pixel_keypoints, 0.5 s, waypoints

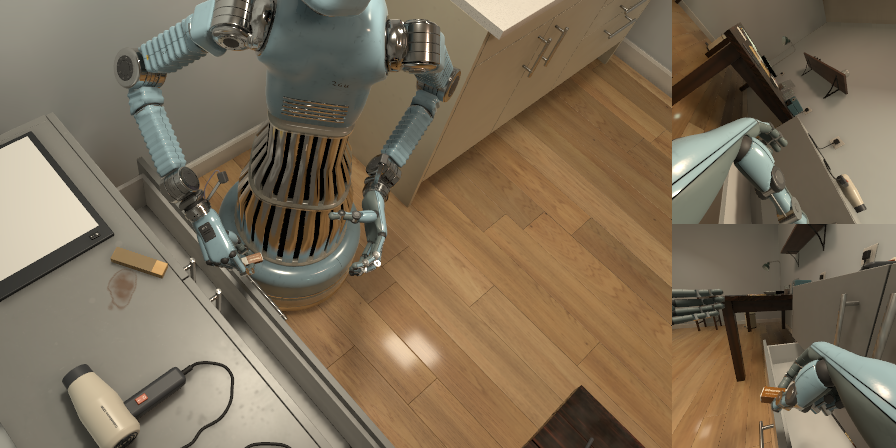R -212 87 1583, 47 27 84, 31 84 -45, 0, tips 17 72 127, 16 104 127, 7 69 67, -10 65 58, -22 62 51. L 22 38 1475, -88 21 -43, -37 -86 34, 108, tips 16 -23 126, 25 -155 127, 7 -155 127, -11 -156 122, -28 -156 103. Camera 1709, 16 -52 -84

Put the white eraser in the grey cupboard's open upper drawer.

R382552531410562530413575528t501507498i501491499m500500499r500500500l501500500 L548525531494507531515578531
